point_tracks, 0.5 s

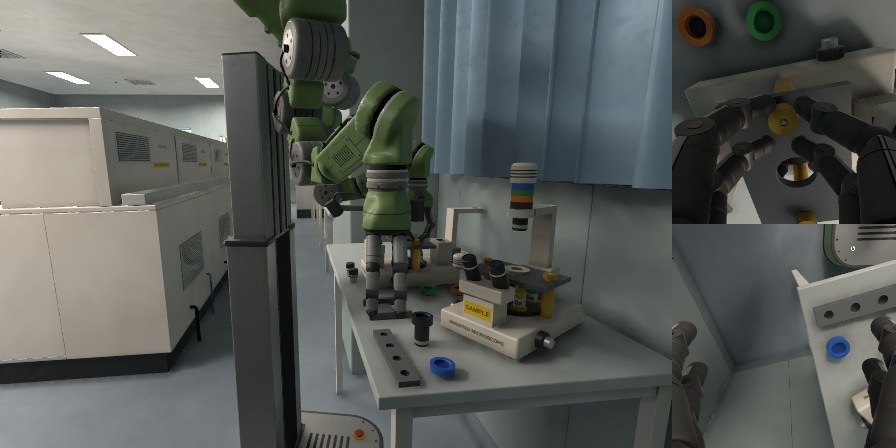R 76 97 537, 2 98 17, 14 -17 97, 126, tips 18 -74 147, 18 74 147, -18 74 147, -18 -74 147. L 254 40 1110, 2 99 17, -99 0 11, 12, tips 19 14 147, 18 -14 147, -18 -14 147, -18 14 147. Base. Camera 1195, -2 -99 -17
0: (385.9, 208.4, 0.517)
1: (385.0, 305.7, 0.466)
2: (385.2, 271.7, 0.608)
3: (0.018, -0.074, 0.147)
4: (0.018, 0.074, 0.147)
5: (-0.018, 0.074, 0.147)
6: (-0.018, -0.074, 0.147)
10: (416.5, 197.6, 1.090)
11: (410.4, 235.5, 1.112)
12: (420.8, 235.6, 1.108)
13: (0.019, 0.014, 0.147)
14: (0.018, -0.014, 0.147)
15: (-0.018, -0.014, 0.147)
16: (-0.018, 0.014, 0.147)
base: (0.000, 0.000, 0.000)

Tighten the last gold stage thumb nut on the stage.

0: (385.7, 208.3, 0.517)
1: (384.8, 305.5, 0.466)
2: (385.0, 271.6, 0.609)
10: (416.6, 197.7, 1.090)
11: (411.9, 236.3, 1.102)
12: (419.5, 235.1, 1.118)
13: (0.018, 0.014, 0.147)
